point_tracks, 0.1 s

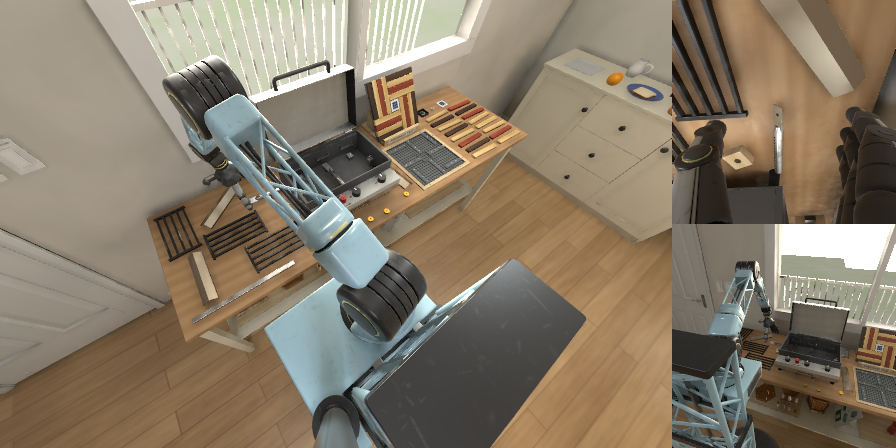R -419 -148 1127, 15 46 88, -44 -76 47, 152, tips 0 -92 176, 30 90 178, 0 90 179, -30 90 178. Base. Camera 955, 0 -53 -85
0: (228.2, 173.4, 1.022)
1: (247.3, 204.1, 1.086)
2: (237.1, 177.2, 1.167)
3: (0.000, -0.092, 0.176)
4: (0.030, 0.090, 0.178)
5: (0.000, 0.090, 0.179)
6: (-0.030, 0.090, 0.178)
base: (0.000, 0.000, 0.000)

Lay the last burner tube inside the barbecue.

0: (236.9, 171.3, 1.030)
1: (253.9, 201.8, 1.096)
2: (243.4, 176.6, 1.173)
3: (0.000, -0.084, 0.176)
4: (0.030, 0.082, 0.178)
5: (0.000, 0.081, 0.178)
6: (-0.030, 0.082, 0.178)
